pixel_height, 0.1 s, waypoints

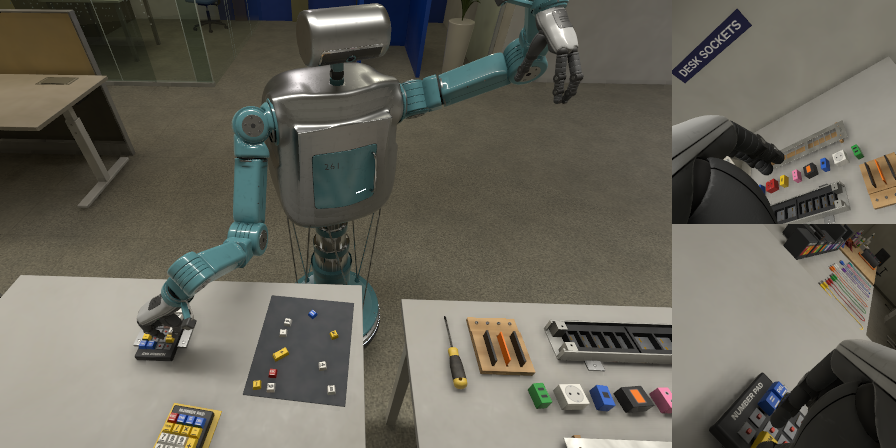R -392 755 435, 0 100 0, -100 0 -6, 7, tips 15 31 124, 16 61 125, 7 44 64. L 423 289 735, 0 100 0, -35 0 94, 96, tips 15 12 123, 21 -106 124, 4 -106 125. Base. Camera 819, 0 68 73, 100 0 0

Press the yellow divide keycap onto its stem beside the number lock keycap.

R171345070500472500502t500499500i499502500m500500506 L538086529500500500500 B500500500
